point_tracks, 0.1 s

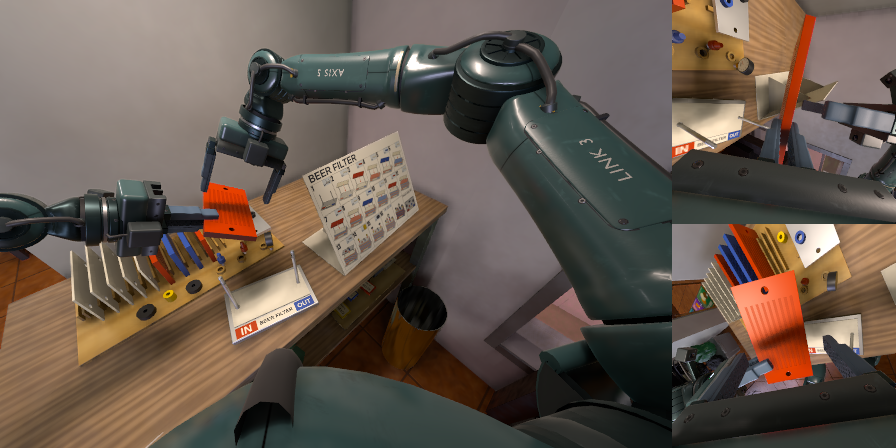R -191 -64 439, -45 79 42, 79 14 59, 104. L -232 -9 409, 65 -3 76, 46 -78 -43, 11. Base. Camera 504, 0 -74 -67
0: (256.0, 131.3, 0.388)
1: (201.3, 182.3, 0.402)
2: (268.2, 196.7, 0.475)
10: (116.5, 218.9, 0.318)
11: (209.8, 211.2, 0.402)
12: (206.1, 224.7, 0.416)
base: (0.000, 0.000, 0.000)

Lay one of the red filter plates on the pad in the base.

0: (255.2, 130.9, 0.390)
1: (200.7, 181.8, 0.404)
2: (267.4, 196.1, 0.477)
10: (115.1, 219.5, 0.317)
11: (208.8, 212.2, 0.402)
12: (205.7, 223.7, 0.413)
